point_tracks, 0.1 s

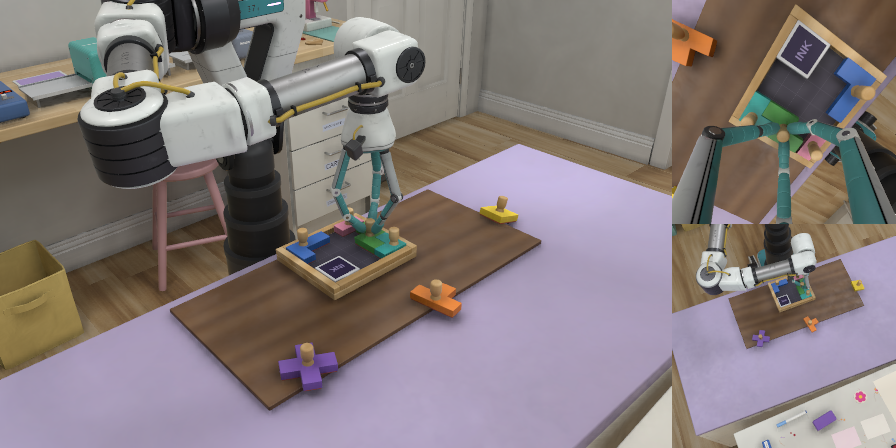R 55 1 1050, 4 86 51, -68 -35 64, 11, tips 0 -13 198, 9 6 199, -11 6 199. Camera 590, -4 -86 -51
0: (367.7, 157.3, 0.989)
1: (375.3, 227.1, 1.040)
2: (361.6, 220.4, 1.060)
3: (0.000, -0.013, 0.198)
4: (0.009, 0.006, 0.199)
5: (-0.011, 0.006, 0.199)

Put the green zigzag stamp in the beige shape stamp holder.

0: (367.6, 157.0, 0.989)
1: (372.7, 225.6, 1.044)
2: (364.0, 221.3, 1.056)
3: (0.000, -0.009, 0.197)
4: (0.005, 0.003, 0.198)
5: (-0.007, 0.003, 0.198)
